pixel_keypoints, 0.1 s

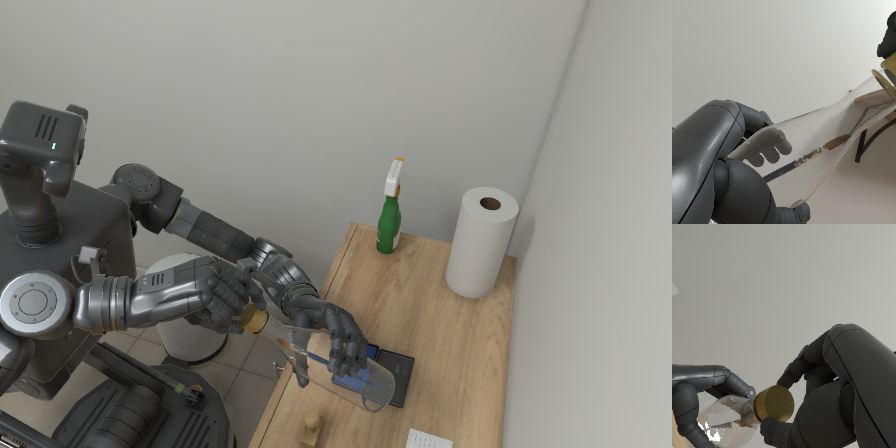R -111 112 617, 68 53 50, 69 -69 -20, 16, tips 15 25 124, 15 67 125, 7 45 62, -10 43 56, -22 42 51. L -23 199 668, -2 76 -66, -72 44 53, 45, tips 15 -18 124, 21 -78 125, 5 -78 125, -13 -82 121, -27 -91 108. Camera 1666, 0 -74 -67

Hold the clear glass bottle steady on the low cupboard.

R330563499407637502417629495t502514497i502486496m500500500r500500500l500500500 L485604499469724493495709505t500466490i500519497m500509498r500504500l501502501
